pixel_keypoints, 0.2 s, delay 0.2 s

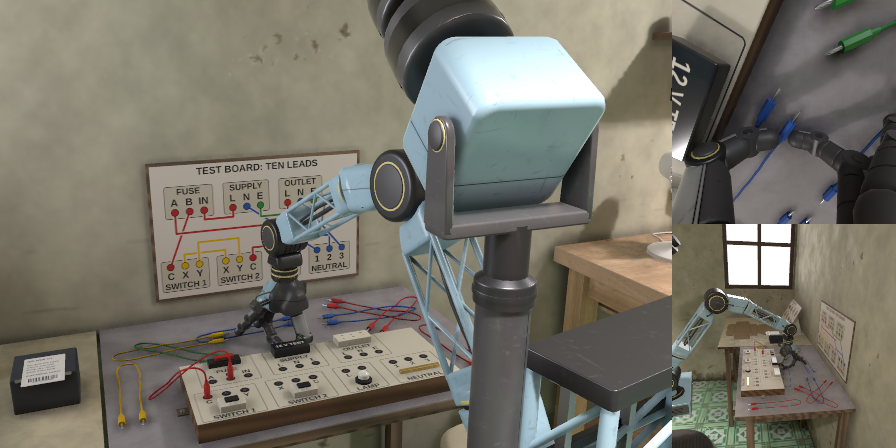R -120 289 1528, -3 96 29, -74 -22 63, 9, tips 0 -18 158, 30 124 157, 0 15 160, -30 125 157. Camera 1519, 0 -96 -27

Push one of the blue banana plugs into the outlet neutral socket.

R448614500451687502444683498t500503499i500487510m500494498r500488510
